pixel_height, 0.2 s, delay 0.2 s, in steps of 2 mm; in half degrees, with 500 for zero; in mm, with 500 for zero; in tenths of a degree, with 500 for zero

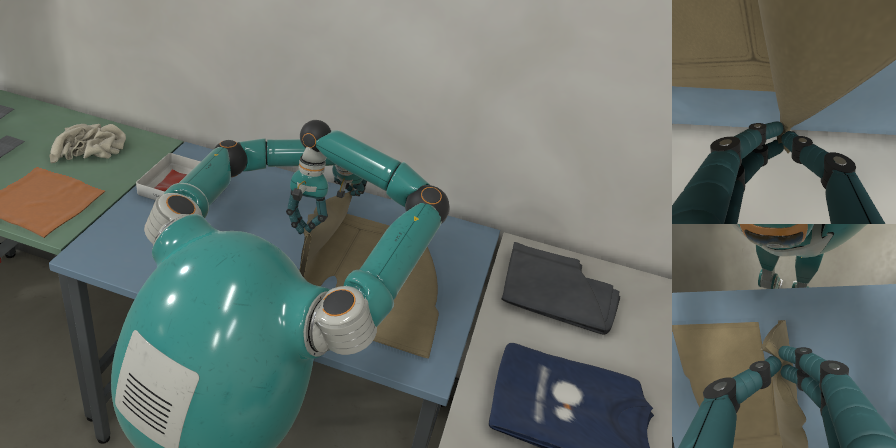R 16 1039 1370, -5 99 -13, -94 0 33, 0, tips 0 -11 145, 12 2 147, -12 3 146. L 151 1171 1745, 18 83 53, -94 0 33, 0, tips 0 6 146, 12 -9 147, -12 -7 147. Base. Camera 2093, 5 60 80, 100 -9 0

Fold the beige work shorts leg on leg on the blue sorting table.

R303225527t500514493i500487493m500489494 L350187461t500490495i500507497m500508496 B520435501
